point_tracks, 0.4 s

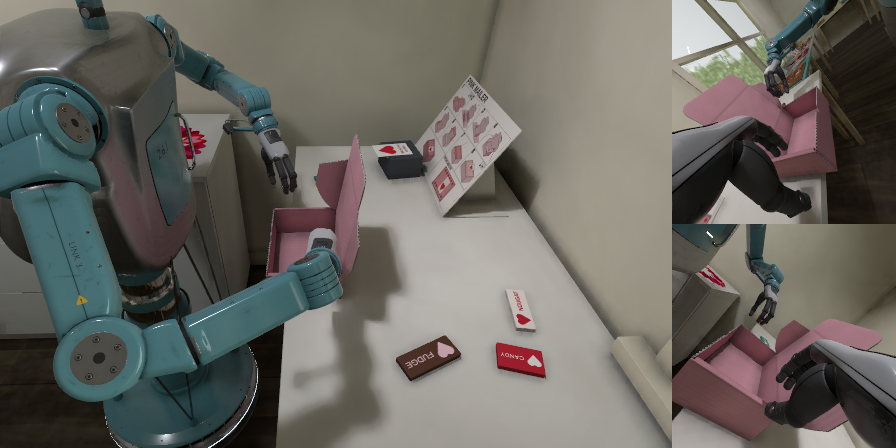R -28 80 828, 3 46 89, 11 -88 46, 30, tips 15 24 125, 21 70 125, 4 69 125. L -144 -103 1067, 10 88 47, -56 -34 76, 66, tips 15 -6 124, 21 -87 126, 4 -88 125. Base. Camera 1446, 2 -79 -61
0: (317.0, 236.8, 0.722)
1: (319.6, 274.5, 0.817)
2: (322.9, 251.3, 0.839)
3: (0.015, 0.024, 0.125)
4: (0.021, 0.070, 0.125)
5: (0.004, 0.069, 0.125)
10: (271.2, 137.7, 1.011)
11: (271.8, 178.7, 1.099)
12: (287.1, 187.5, 1.034)
13: (0.015, -0.006, 0.124)
14: (0.021, -0.087, 0.126)
15: (0.004, -0.088, 0.125)
base: (0.000, 0.000, 0.000)

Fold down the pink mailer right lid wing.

0: (331.7, 286.1, 0.647)
1: (336.6, 296.7, 0.764)
2: (339.7, 269.7, 0.768)
4: (0.022, 0.069, 0.126)
10: (288.6, 157.9, 0.932)
11: (282.5, 194.1, 1.032)
12: (300.7, 210.4, 0.976)
13: (0.016, -0.006, 0.124)
14: (0.021, -0.088, 0.126)
